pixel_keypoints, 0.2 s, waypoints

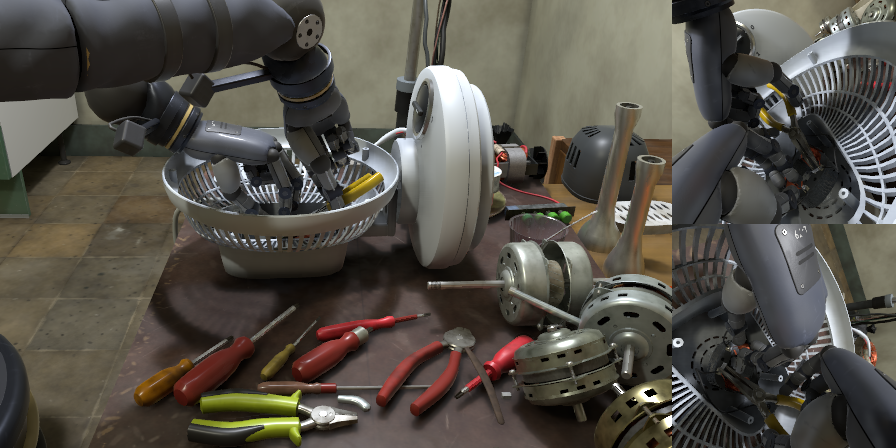R -3 -29 745, 38 89 25, -17 -20 97, 23, tips 15 21 124, 15 72 125, 7 45 63, -11 43 56, -22 42 51. L -78 -9 783, 30 83 46, -95 31 6, 3, tips 17 -40 122, 24 -57 124, 6 -60 124, -10 -41 61, -21 -41 55. Camera 396, 2 -89 -45

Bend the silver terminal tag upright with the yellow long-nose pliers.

R459316501500465511496460491t498512497i501484496m500500501r500500500l501500501 L399364508427500507441493508t499502500i500499500m500504500r500500500l500501500
